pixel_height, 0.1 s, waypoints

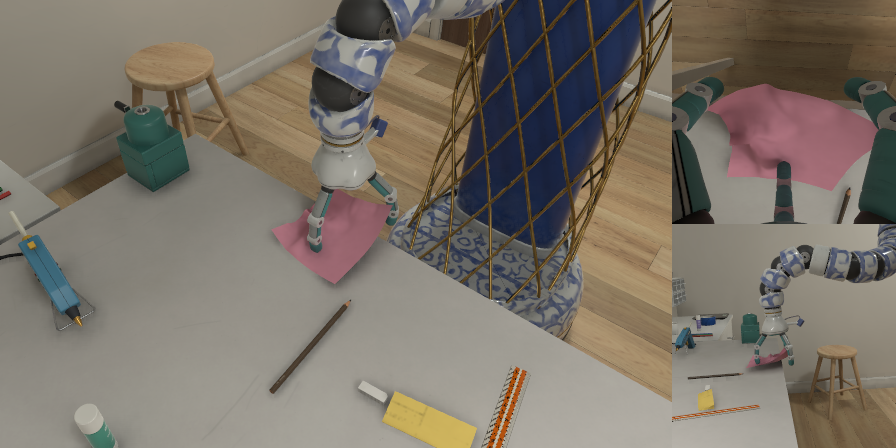R 18 599 643, 5 100 7, 39 4 -92, 126, tips 0 -70 147, 60 35 146, -64 37 145. Camera 618, 0 69 72, 100 -1 0

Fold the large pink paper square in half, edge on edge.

R345214017501500498498t500500500i500500500m504498501
